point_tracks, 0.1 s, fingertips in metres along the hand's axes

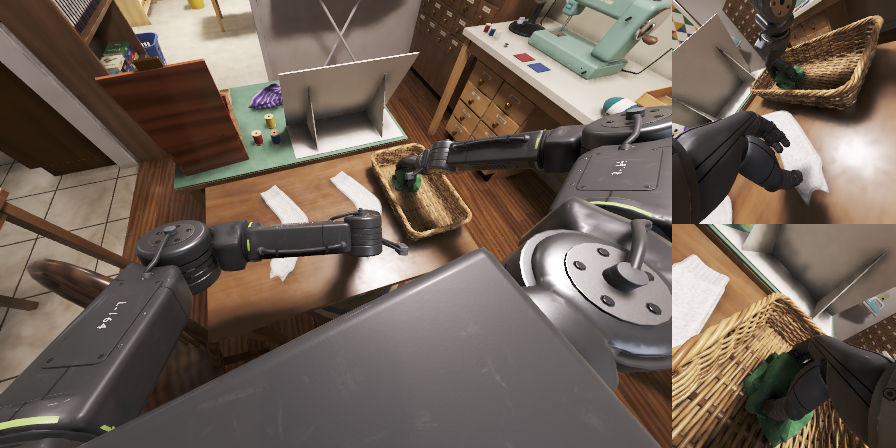R 224 -149 762, 0 51 86, -31 -82 49, 46, tips 14 10 104, 18 69 105, 3 69 105, -11 69 102, -23 71 92. L 91 29 604, 5 51 86, -22 84 -49, 33, tips 13 -16 105, 17 -62 105, 3 -62 105, -10 -63 102, -24 -65 91. Base. Head -25 59. Camera 608, 0 -51 -86
0: (412.8, 150.3, 0.659)
1: (406.8, 185.8, 0.746)
2: (397.8, 171.5, 0.778)
3 thumb: (0.014, 0.010, 0.104)
4 index: (0.018, 0.069, 0.105)
5 middle: (0.003, 0.069, 0.105)
6 ring: (-0.011, 0.069, 0.102)
7 little: (-0.023, 0.071, 0.092)
10: (373.5, 208.4, 0.501)
11: (367.8, 243.0, 0.591)
12: (370.7, 225.5, 0.617)
13 thumb: (0.013, -0.016, 0.105)
14 index: (0.017, -0.062, 0.105)
15 middle: (0.003, -0.062, 0.105)
16 ring: (-0.010, -0.063, 0.102)
17 little: (-0.024, -0.065, 0.091)
base: (0.000, 0.000, 0.000)
head: (-0.434, 1.037)

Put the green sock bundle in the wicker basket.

0: (413.3, 150.5, 0.659)
1: (408.1, 187.6, 0.743)
2: (397.3, 170.1, 0.782)
3 thumb: (0.014, 0.001, 0.104)
4 index: (0.018, 0.073, 0.105)
5 middle: (0.003, 0.073, 0.105)
6 ring: (-0.010, 0.073, 0.102)
7 little: (-0.023, 0.075, 0.092)
10: (373.5, 208.3, 0.501)
11: (367.8, 243.0, 0.591)
12: (370.7, 225.4, 0.617)
14 index: (0.017, -0.062, 0.106)
15 middle: (0.003, -0.063, 0.106)
17 little: (-0.023, -0.065, 0.091)
head: (-0.433, 1.037)
